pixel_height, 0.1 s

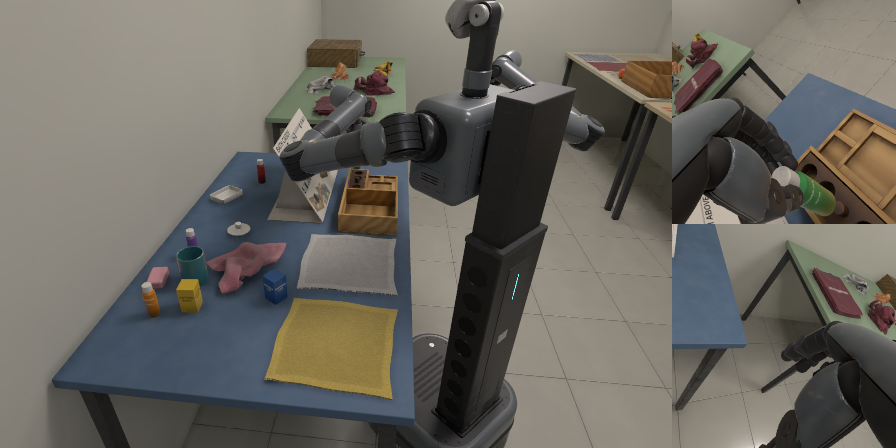R 511 524 1666, 0 100 0, -63 0 78, 96, tips 17 -13 122, 29 106 123, 6 107 125, -18 107 121. L 75 598 1530, 1 100 0, -38 0 -93, 14, tips 17 -32 123, 25 -61 124, 6 -63 124, -14 -43 56. Base. Camera 789, 0 52 85, 100 1 0

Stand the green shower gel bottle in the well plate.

R470111265 L358146172500491500487t502482494i499508497m500509496r500500500 B500500500
